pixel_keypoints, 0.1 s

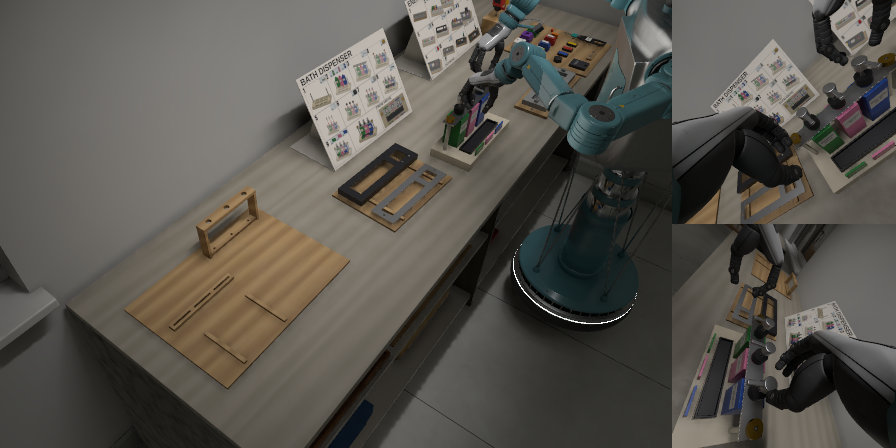R 463 -483 1753, -1 70 72, -92 28 -28, 32, tips 15 23 125, 24 71 126, 7 70 126. L 406 -337 1614, -1 70 71, 81 42 -40, 31, tips 15 -24 125, 24 -70 125, 6 -70 125. Base. Camera 1139, 1 -70 -72

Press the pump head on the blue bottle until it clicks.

R655214501655266501638271500t500500500i500500500m500500500 L648267500649329499631318501t500500500i500500501m500499501 B500500500
